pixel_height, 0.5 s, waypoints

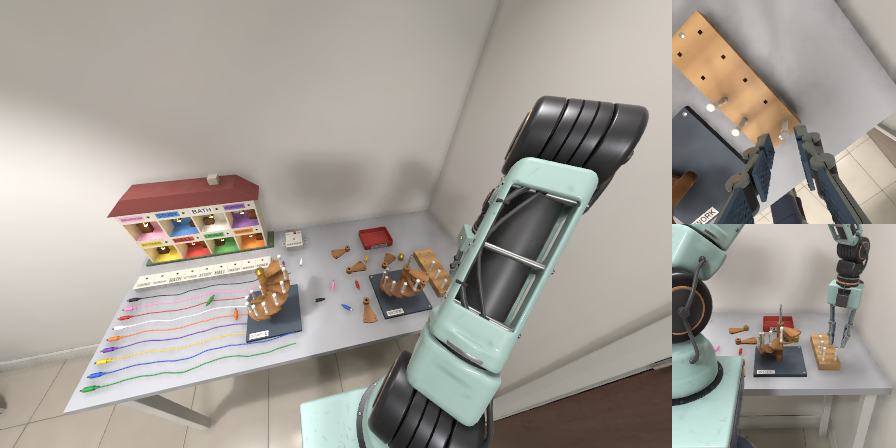R 413 621 450, -1 100 -1, 97 1 -25, 27. Base. Camera 729, 0 67 74, 100 0 0

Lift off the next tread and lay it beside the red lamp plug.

R446251214500500500510 B500500500
